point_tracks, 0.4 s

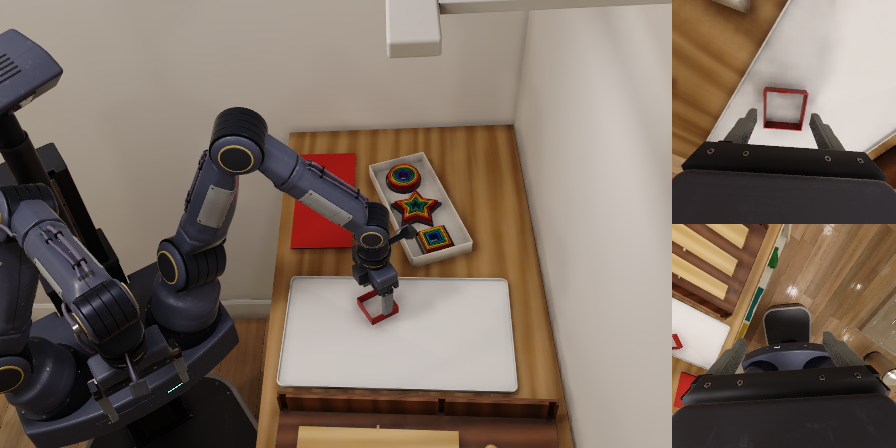R -297 267 1203, 7 67 74, -84 44 -31, 110. L 87 150 1618, 8 67 74, 47 63 -62, 76. Base. Camera 1358, -8 -67 -74
0: (125.8, 350.7, 1.114)
1: (184.0, 371.4, 1.223)
2: (108.3, 413.1, 1.183)
10: (373.3, 258.1, 1.529)
11: (387.4, 309.6, 1.588)
12: (364.7, 278.5, 1.647)
base: (0.000, 0.000, 0.000)

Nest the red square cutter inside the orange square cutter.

0: (125.8, 350.8, 1.114)
1: (184.1, 371.5, 1.223)
2: (108.4, 413.2, 1.183)
10: (374.1, 264.2, 1.544)
11: (388.0, 315.0, 1.603)
12: (365.5, 284.0, 1.662)
